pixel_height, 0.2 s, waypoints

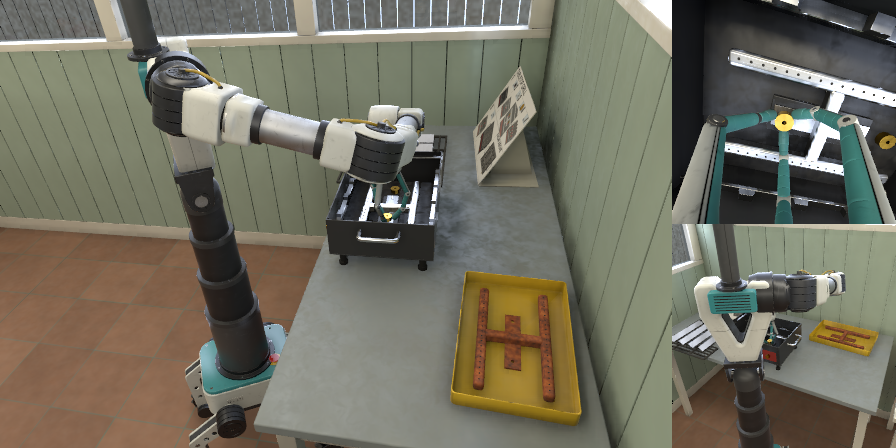R 76 819 1201, 1 100 0, 47 0 88, 25, tips 0 -19 200, 17 10 200, -16 9 200. Base. Camera 908, -5 57 82, 100 9 0

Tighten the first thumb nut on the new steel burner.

R386216088500495500481t500516495i482490493m519490493 B500500500
